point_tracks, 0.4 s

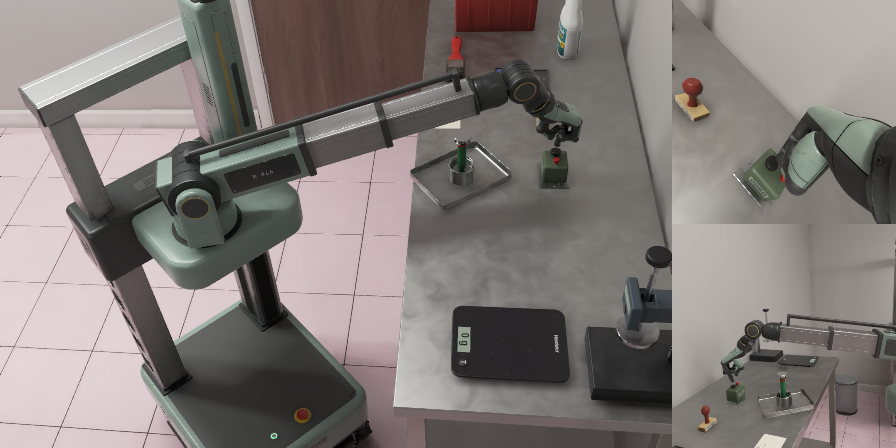R 509 -187 1792, 9 70 71, 98 -19 6, 0, tips 21 44 81, 17 47 124, 6 44 74, -10 41 66. Camera 1284, -10 -70 -71
0: (562.7, 99.4, 1.706)
1: (552.4, 142.5, 1.791)
2: (560.9, 140.9, 1.792)
3: (0.021, 0.044, 0.081)
4: (0.017, 0.047, 0.124)
5: (0.006, 0.044, 0.074)
6: (-0.010, 0.041, 0.066)

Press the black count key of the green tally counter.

0: (561.9, 101.0, 1.710)
1: (551.7, 144.0, 1.795)
2: (560.1, 142.4, 1.796)
4: (0.017, 0.048, 0.125)
